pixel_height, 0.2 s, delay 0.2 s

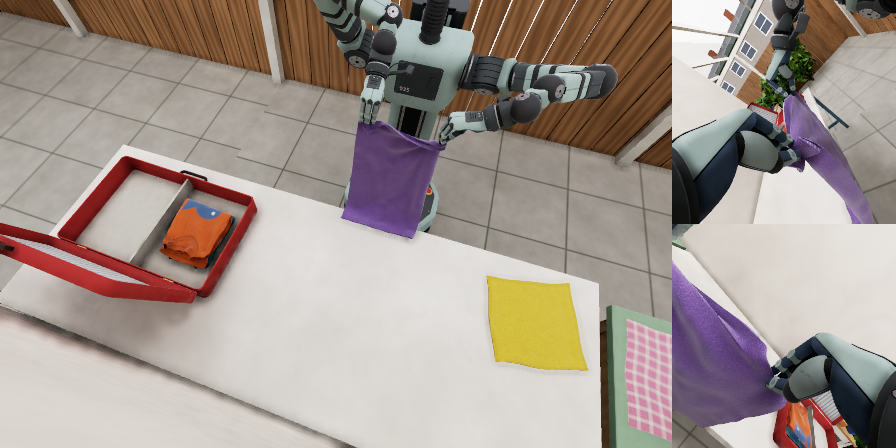R 97 723 728, -9 93 -35, -26 -36 -90, 2, tips 13 24 104, 18 39 104, 3 38 106, -11 39 102. L 291 722 669, -36 93 4, 93 36 -11, 0, tips 12 -29 105, 18 -41 105, 3 -41 107, -10 -38 102. Base. Camera 1082, 0 87 48, 100 0 0

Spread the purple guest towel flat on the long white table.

R372106410488500503498t503528489i498485492m502493495r500500500 L449122411501500512501t504471486i497517491m502511494r499501500 B500500500
